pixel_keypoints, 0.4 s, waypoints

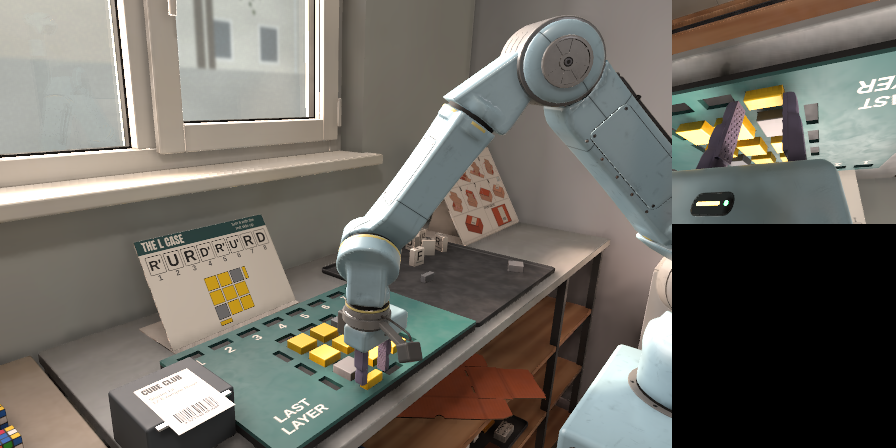R 41 224 703, -3 96 28, -68 19 -71, 42. Camera 445, 1 -96 -26

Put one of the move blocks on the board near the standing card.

R542551564550647558526667562
